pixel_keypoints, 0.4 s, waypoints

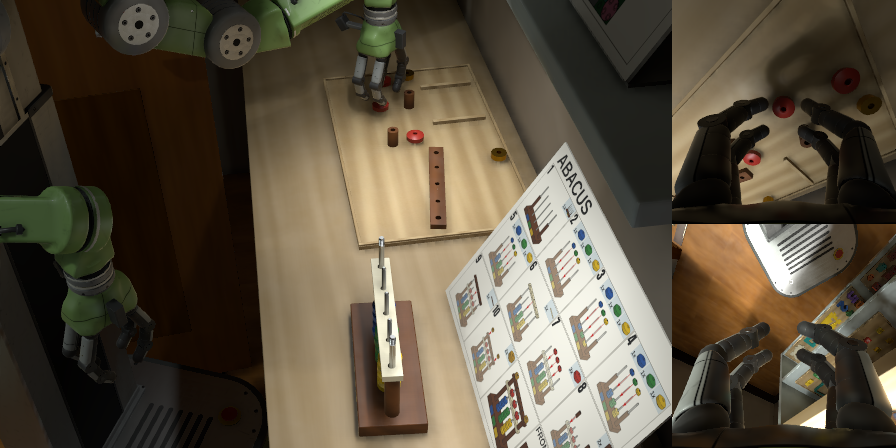R -303 183 1230, 4 75 66, 69 -50 52, 30, tips 18 -23 146, 18 23 147, -18 23 147, -18 -23 147. L 85 -253 1687, 4 75 66, 53 -57 62, 35, tips 18 26 147, 18 -25 146, -18 -25 146, -18 25 146. Base. Camera 982, -4 -75 -66

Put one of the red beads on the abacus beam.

R262606500265713499296680501t500499500i500501500m500501500r500499500 L543226506548304502538316510t500487500i500511500m500511500r500489500
